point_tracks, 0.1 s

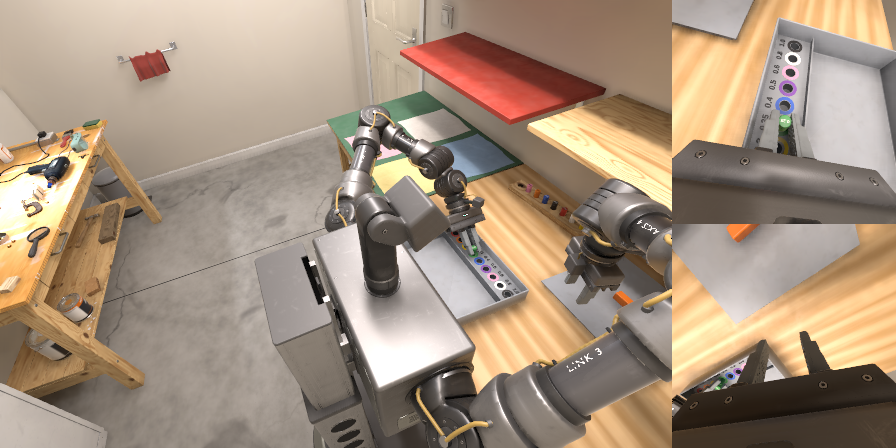R 541 146 755, 16 70 70, -1 71 -71, 44. L 412 76 1006, 33 94 -3, -94 33 -11, 14. Base. Camera 860, -16 -70 -70
0: (596.5, 254.1, 0.671)
1: (569.1, 276.6, 0.777)
2: (583.3, 300.4, 0.732)
10: (459.1, 210.5, 1.009)
11: (467.7, 250.3, 1.004)
12: (477.9, 246.4, 1.008)
base: (0.000, 0.000, 0.000)

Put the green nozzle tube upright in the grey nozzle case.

10: (458.9, 211.8, 1.013)
11: (468.1, 251.1, 1.008)
12: (477.0, 247.8, 1.011)
